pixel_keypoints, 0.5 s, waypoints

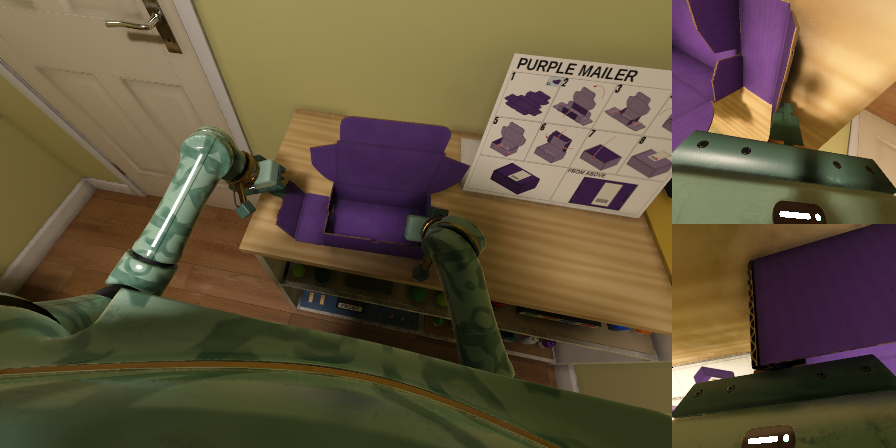R 204 -6 624, 10 -19 98, -99 -14 7, 9. L -120 -71 634, 46 24 85, -89 8 45, 0. Base. Camera 571, 0 -48 -88

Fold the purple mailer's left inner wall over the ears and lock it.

R597513508589496506580494505 L423437538453465533461464528 B500501501
